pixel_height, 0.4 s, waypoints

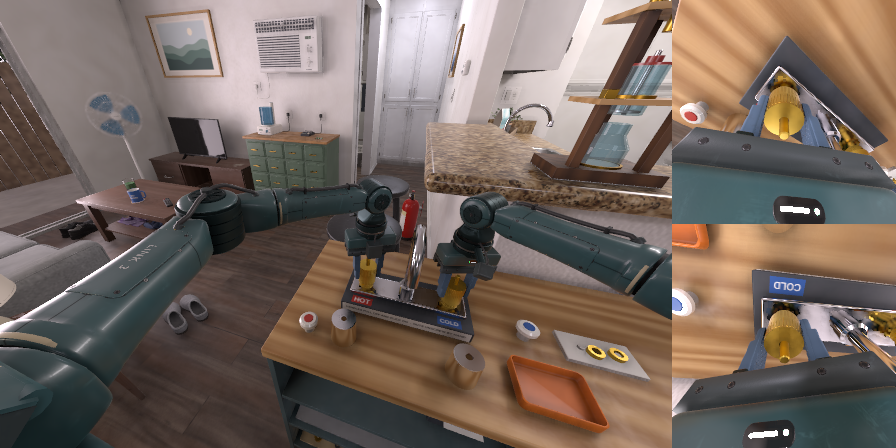R 270 410 386, -1 100 0, -100 -1 -1, 44. L 79 410 450, 1 100 0, 99 -1 15, 43. Base. Camera 493, 0 51 86, 100 0 0

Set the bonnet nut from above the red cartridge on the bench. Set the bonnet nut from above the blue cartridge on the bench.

R454283103500500500490 L367265103500500500490 B500500500
